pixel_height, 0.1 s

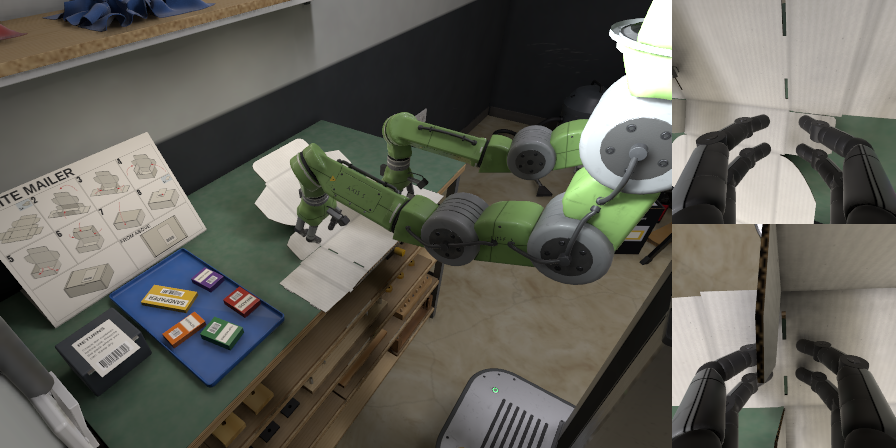R 146 709 945, 0 100 0, -63 0 -78, 28, tips 19 -22 146, 18 21 146, -18 21 146, -18 -21 146. L -66 652 800, -2 93 37, -66 27 -71, 31, tips 19 23 146, 18 -24 146, -18 -23 146, -18 23 146. Base. Camera 727, -2 62 78, 100 4 0

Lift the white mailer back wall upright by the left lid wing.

R394212008499500500501t500500501i500501501m500501501r500499501 L299225090544503504504t500501500i500499500m500497501r500502501 B500500500
